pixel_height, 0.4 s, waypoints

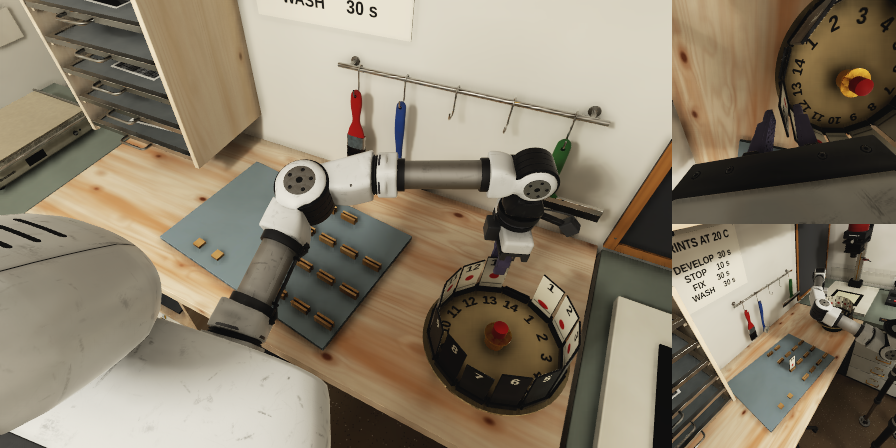R 282 667 496, 0 100 0, -14 0 -99, 26. Base. Camera 844, -4 74 67, 100 5 0

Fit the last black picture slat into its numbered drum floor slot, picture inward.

R500248215501500499500 B500500500
